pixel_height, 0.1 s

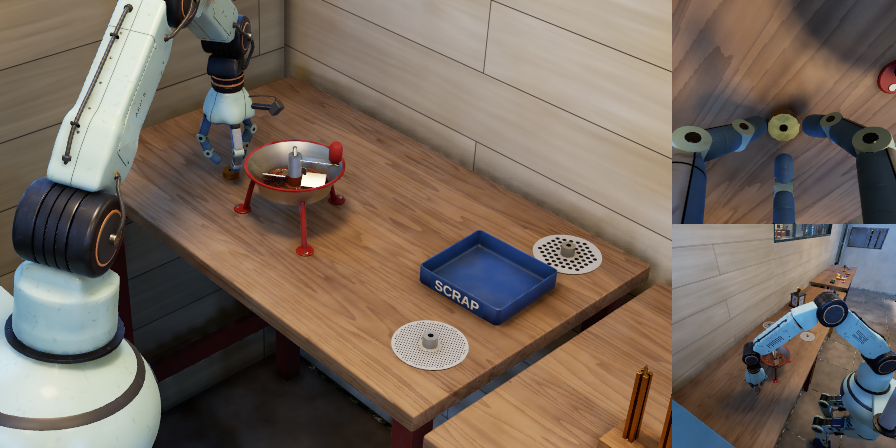R -173 1059 1829, 1 100 0, -63 0 -78, 35, tips 0 -25 146, 23 13 146, -22 13 146. Base. Camera 1102, 1 55 84, 100 -2 0

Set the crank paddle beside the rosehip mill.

R233140085500532499502t500499501i501500500m499501500
